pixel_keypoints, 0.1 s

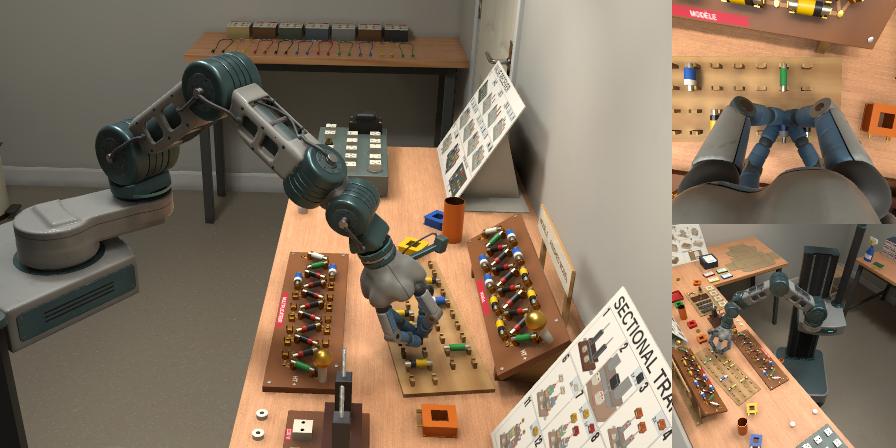R 141 179 1318, 44 79 44, -55 62 -56, 11, tips 0 -11 151, 7 0 150, 0 19 156, -20 0 156. Base. Camera 794, 1 -90 -44

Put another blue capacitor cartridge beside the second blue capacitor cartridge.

R553566495584641494579653499t500511493i482500486m500467478r534500477 B500500500
